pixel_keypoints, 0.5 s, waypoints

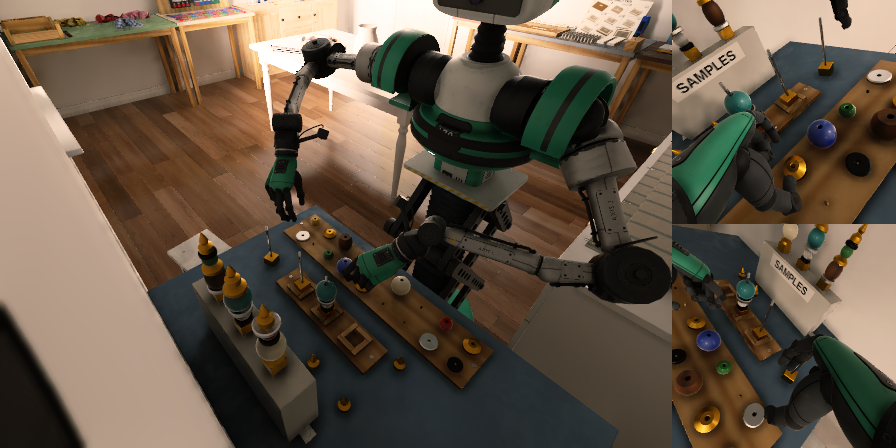R -106 -40 911, 19 79 58, -32 61 -72, 57, tips 15 10 125, 24 82 126, 6 83 126, -10 40 66, -21 39 59. L 70 129 842, -13 56 82, 94 -18 27, 30, tips 16 -16 107, 16 -78 107, 6 -44 74, -10 -40 66, -22 -39 60. Base. Camera 702, 1 -76 -66

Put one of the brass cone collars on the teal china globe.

R442430590460471584451497580t500499500i500501500m500500500r500500499l500500499 L538541500536575499519580501t500500499i500500500m500500500r500500500l500500500 B500500500
